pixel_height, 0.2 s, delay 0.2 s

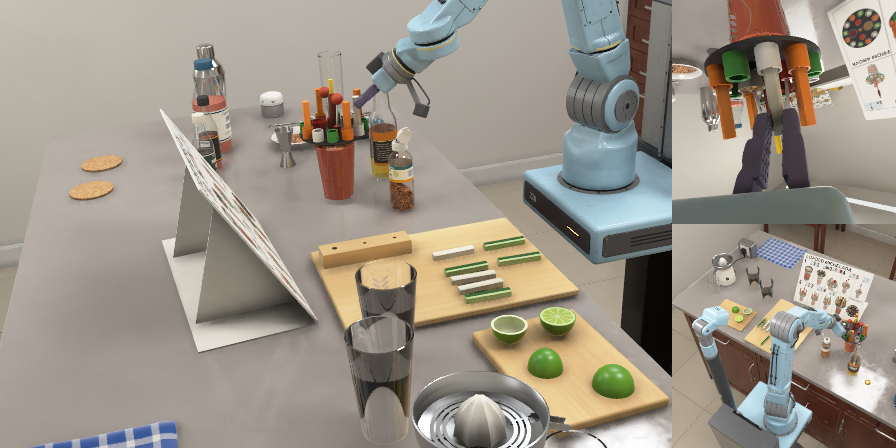R 10 493 1574, -72 66 20, -28 -1 -96, 11. Base. Camera 714, -3 43 90, 100 8 0

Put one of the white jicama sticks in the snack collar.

R361100222500500500510 B500500500
